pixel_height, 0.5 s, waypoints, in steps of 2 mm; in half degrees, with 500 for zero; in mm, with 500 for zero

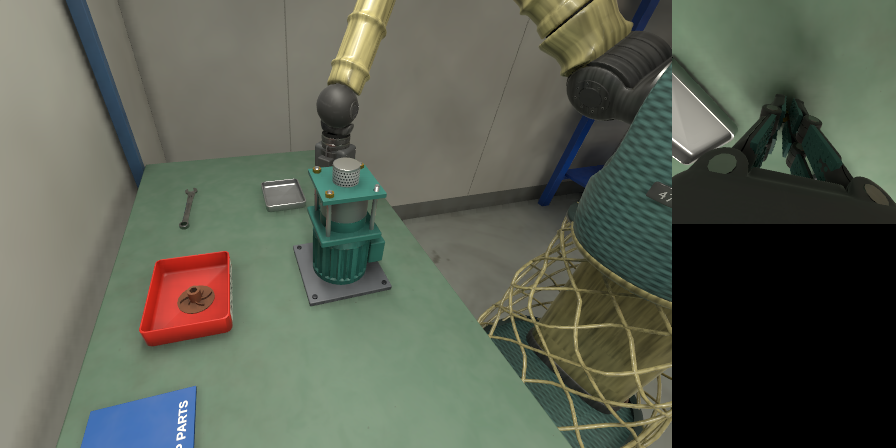R 13 450 681, 0 100 0, 84 0 -53, 8. Camera 1234, 3 61 79, 100 -5 0

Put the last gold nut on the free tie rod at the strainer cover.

R336158451499427500492
